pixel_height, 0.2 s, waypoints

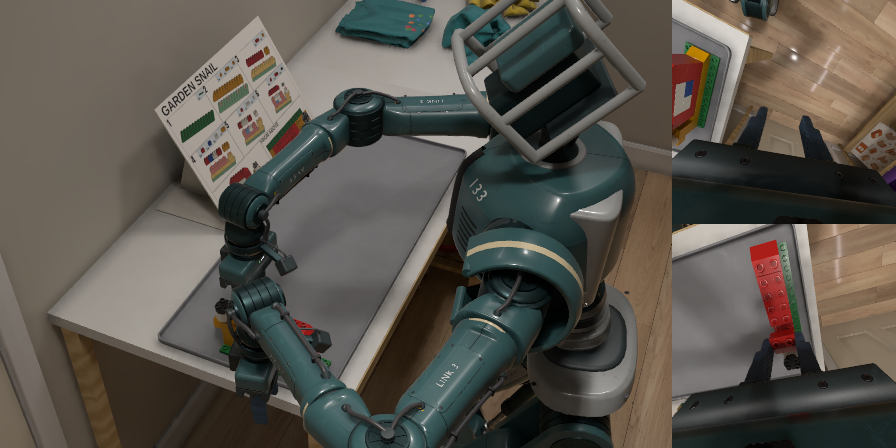R -145 1055 1028, 1 100 1, -44 1 -90, 30. L -110 1048 811, 0 100 -1, -21 -1 -98, 46. Base. Camera 1188, 0 65 76, 100 1 0

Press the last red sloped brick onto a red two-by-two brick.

R252299133500500500489 L265401140 B500500500
